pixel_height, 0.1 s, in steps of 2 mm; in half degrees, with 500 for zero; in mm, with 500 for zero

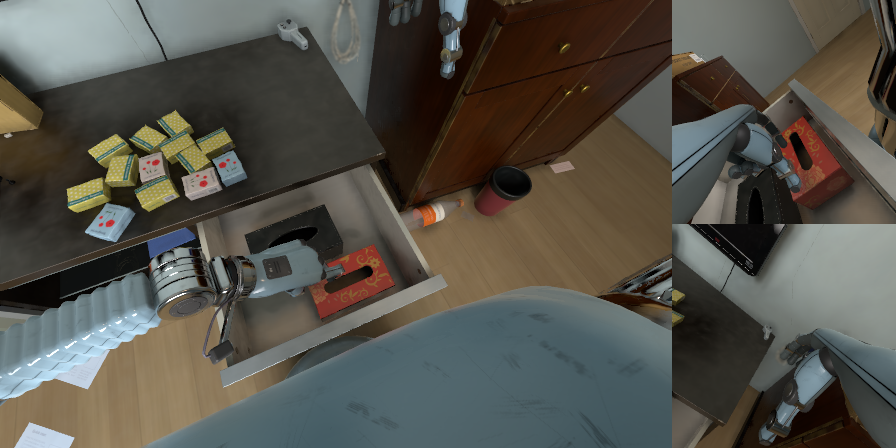R 123 232 400, 0 100 0, -39 0 92, 108, tips 16 23 126, 25 155 127, 7 155 127, -11 156 122, -28 156 103. L -46 528 117, -4 100 -3, -92 -5 -38, 29, tips 17 -52 128, 16 -126 127, 7 -68 82, -9 -63 72, -21 -60 63. Camera 1088, 0 91 43, 100 0 0

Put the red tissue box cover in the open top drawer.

R422037428500500500500 L310278302500500500501t500501500i500500500m500500500r500500499l501500500
